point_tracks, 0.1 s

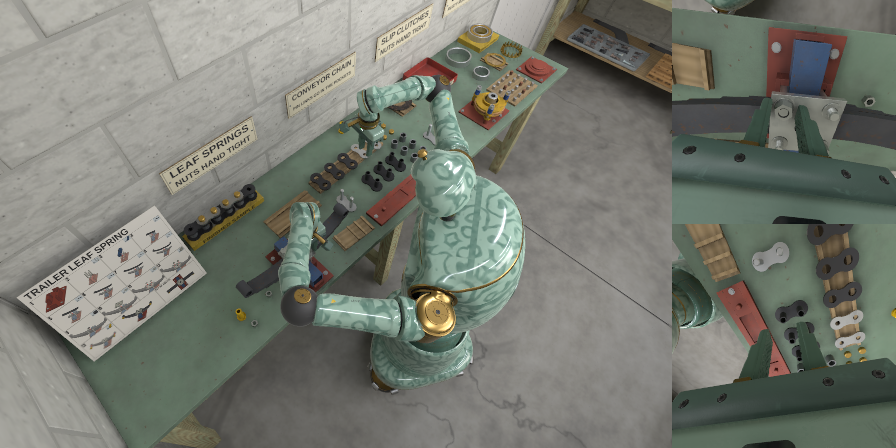R 102 -258 1366, -1 53 85, -59 -69 43, 31. L -88 87 1295, 0 52 85, -80 51 -31, 29. Base. Camera 1268, 0 -53 -85
0: (367.2, 122.1, 1.264)
1: (369.1, 152.6, 1.355)
2: (360.0, 143.6, 1.377)
10: (305.6, 230.9, 1.193)
11: (301.8, 253.6, 1.287)
12: (314.1, 245.5, 1.303)
base: (0.000, 0.000, 0.000)

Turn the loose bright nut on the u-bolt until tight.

10: (305.9, 230.7, 1.194)
11: (305.1, 255.7, 1.284)
12: (311.4, 243.5, 1.308)
